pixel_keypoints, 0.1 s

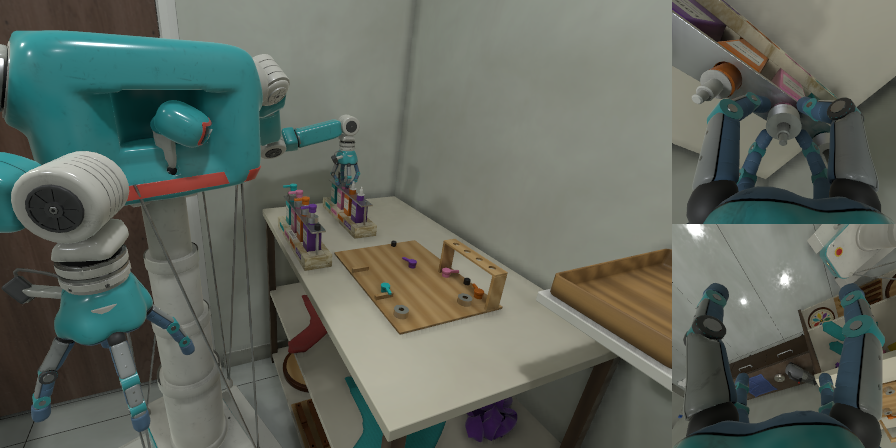R -241 170 409, -4 92 40, 75 -23 61, 126, tips 0 -73 123, 72 0 123, 0 72 123, -72 0 123. L 35 -158 1384, -4 92 40, -97 6 -24, 40, tips 0 27 123, 27 0 123, 0 -27 123, -27 0 123. Base. Camera 542, 4 -92 -40

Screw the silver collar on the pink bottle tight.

R264588500t500500500i500500500m500500500r500500500 L510390499503438493513435505t500500500i499500500m500500500r500500500 B500500500
